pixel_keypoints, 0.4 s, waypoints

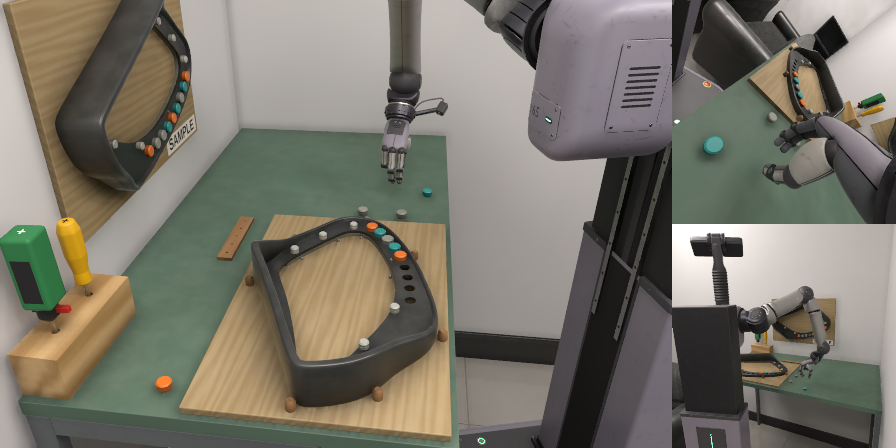R 133 -106 1260, 1 87 49, -31 47 -83, 26, tips 13 20 104, 20 58 105, 5 59 106, -8 34 55. Base. Camera 583, -1 -87 -49

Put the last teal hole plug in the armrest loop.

R563341511563414511558427511t500500500i500499500m500500500r500500500 B500500500
